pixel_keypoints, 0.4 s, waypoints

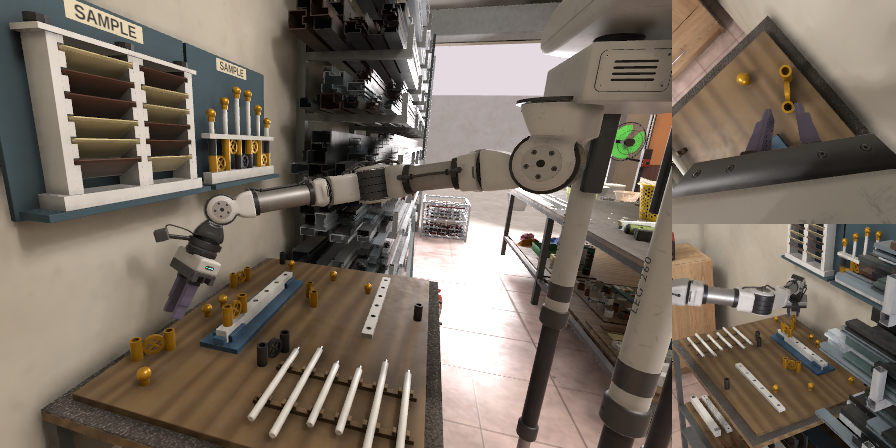R -330 174 689, -37 92 -13, -72 -20 67, 30. Base. Camera 447, 4 -97 -24

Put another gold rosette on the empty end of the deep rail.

R348592484321682482316664489 B500500500
